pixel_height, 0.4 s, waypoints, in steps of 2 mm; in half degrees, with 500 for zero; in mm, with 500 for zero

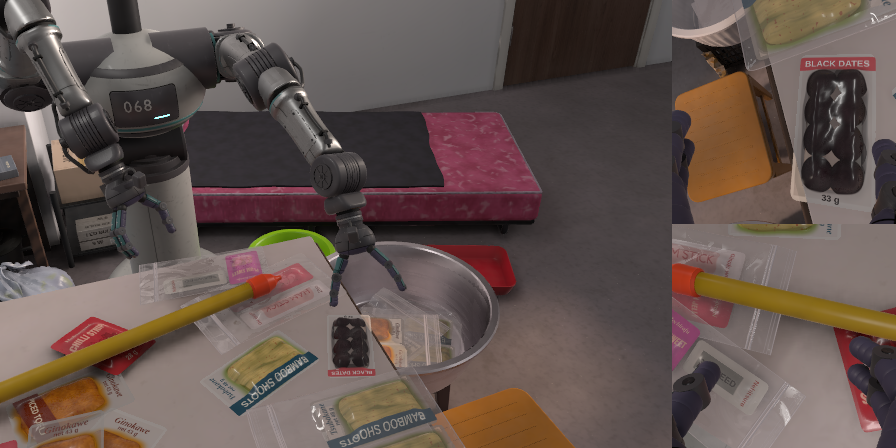R -264 558 798, 44 84 -31, -58 0 -82, 63, tips 0 -37 96, 8 36 97, -8 36 97. L 48 611 744, 24 79 -56, -96 27 -4, 83, tips 0 50 96, 8 -49 97, -8 -49 97. Camera 1242, 0 55 83, 100 -1 0

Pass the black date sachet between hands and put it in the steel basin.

R150238342500500500501t500500500i500500500m500500500 L376298306509524480500
